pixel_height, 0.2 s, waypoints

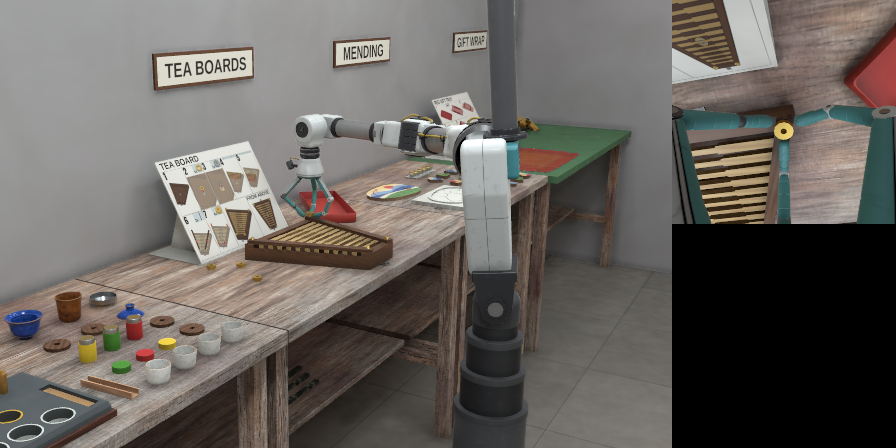R -75 651 2417, 0 100 0, 94 -1 35, 33, tips 0 -23 168, 20 11 168, -20 12 168. Base. Camera 687, 0 26 97, 100 -1 0

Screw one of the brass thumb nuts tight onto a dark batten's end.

R309222036499430500499t500501499i500500500m500500500 B500500500
